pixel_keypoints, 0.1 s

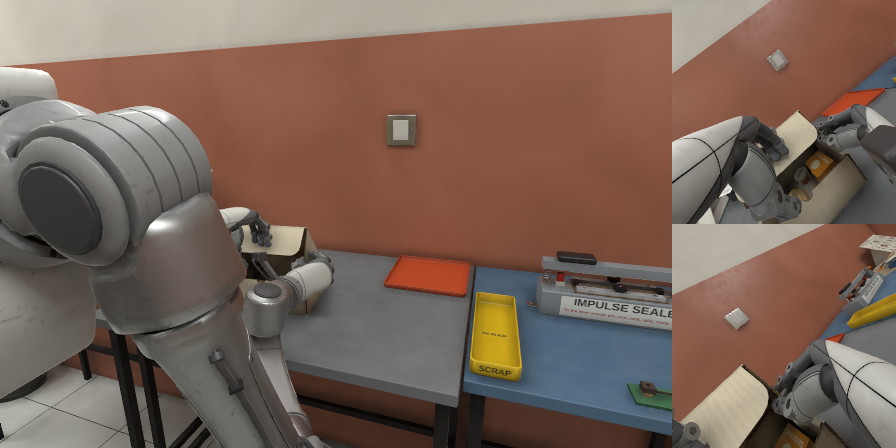R -64 83 950, -19 -16 97, 97 -19 16, 2, tips 17 40 135, 25 59 137, 6 57 134, -11 51 131. L -179 63 901, 21 76 61, -42 64 -65, 59, tips 12 -13 134, 25 -89 135, 6 -88 135, -11 -89 131. Base. Camera 1265, -2 -96 -28

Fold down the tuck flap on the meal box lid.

R480573499465554498476550500t500499500i501500500m500501500r500500500 L399479502408562499429524504t500500500i500500500m500500500r500500500 B500500500
